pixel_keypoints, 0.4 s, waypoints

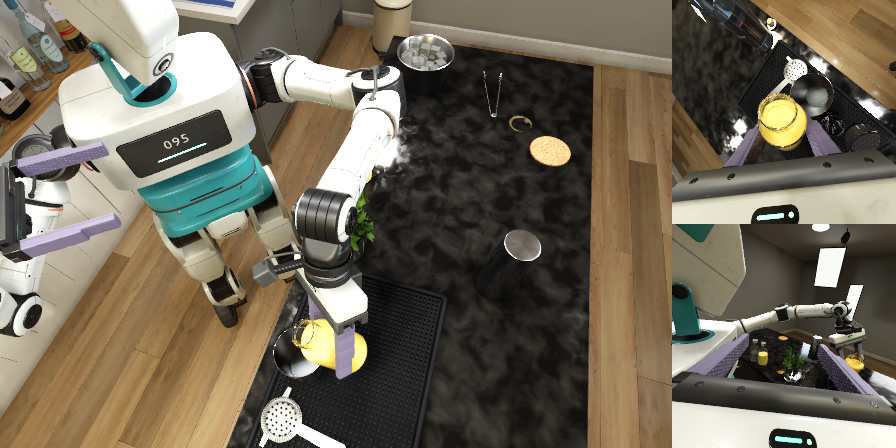R -345 -59 591, 92 -32 22, 38 81 -45, 128. L -6 201 632, 2 82 57, -49 -49 72, 65. Camera 834, -5 -51 -86

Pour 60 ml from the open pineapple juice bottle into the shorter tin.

R180476500 L486609518495668505512713514
